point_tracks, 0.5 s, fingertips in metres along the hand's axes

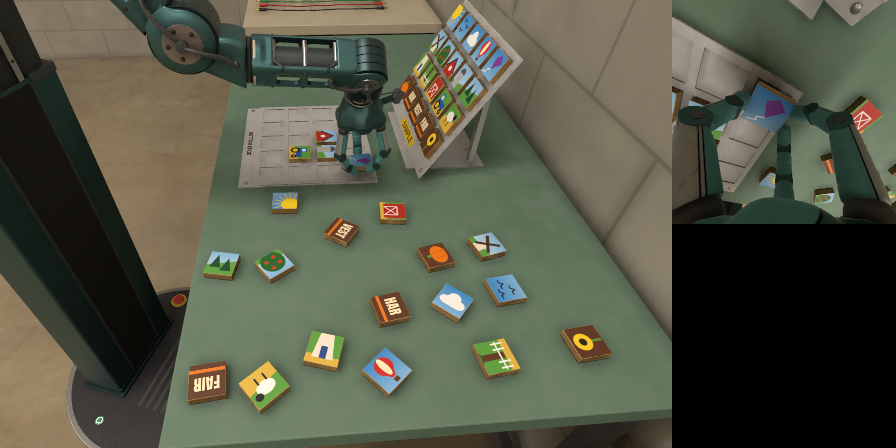R 51 -120 874, 5 75 66, 10 66 -75, 41, tips 0 -52 154, 15 9 151, -15 9 151. Base. Camera 1378, 1 -72 -69
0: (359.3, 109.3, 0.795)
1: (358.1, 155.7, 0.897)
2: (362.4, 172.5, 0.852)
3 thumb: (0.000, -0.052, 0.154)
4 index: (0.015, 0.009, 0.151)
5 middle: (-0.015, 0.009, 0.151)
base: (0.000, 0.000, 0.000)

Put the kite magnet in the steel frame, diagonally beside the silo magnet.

0: (359.3, 110.7, 0.797)
1: (358.4, 158.7, 0.894)
2: (361.3, 171.5, 0.860)
3 thumb: (0.000, -0.047, 0.154)
4 index: (0.014, 0.008, 0.151)
5 middle: (-0.014, 0.008, 0.151)
